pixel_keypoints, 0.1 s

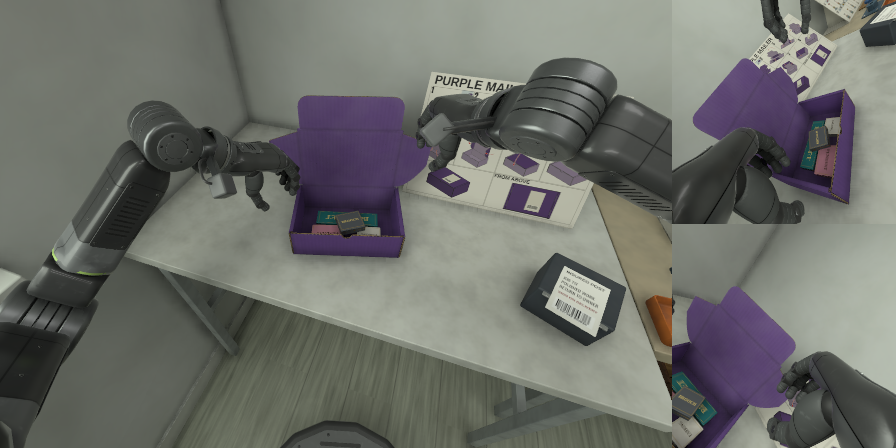R 158 -121 488, -5 39 92, -21 -91 37, 32, tips 15 23 125, 21 70 125, 4 70 125, -12 70 121, -27 73 110. L -109 -54 554, 8 55 83, -78 56 -29, 43, tips 15 -15 125, 21 -74 126, 5 -73 126, -13 -73 122, -27 -76 109. Base. Head 3 44. Camera 544, 0 -67 -74

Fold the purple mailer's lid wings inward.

R611258466586366486580332476t500503500i500498500m500499500r500499500l500499500 L426386512431465516457448502t500493500i500504500m499503499r500502500l500503500 B500500500
